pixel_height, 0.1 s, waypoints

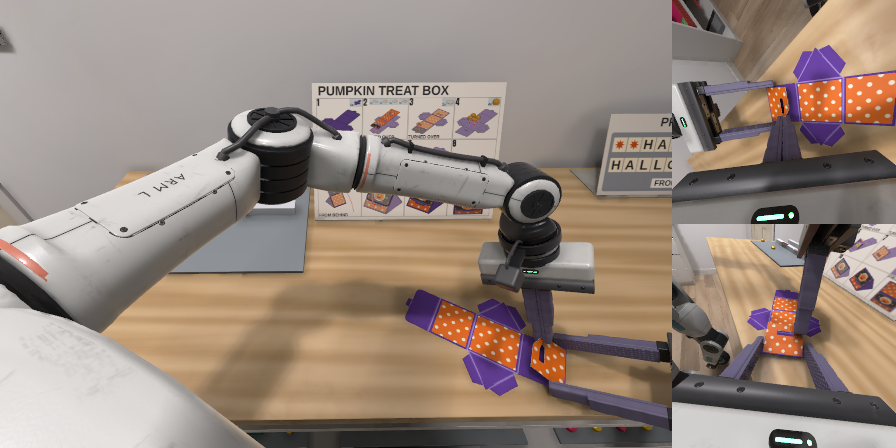R 345 481 201, -73 53 44, 51 0 86, 75. L 326 459 242, 39 89 -23, -77 45 44, 0. Base. Head 31 43. Camera 499, 0 68 73, 100 0 0

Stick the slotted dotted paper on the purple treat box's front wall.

R561364017500500500496 L541335031514500524500 B500500500 E496499
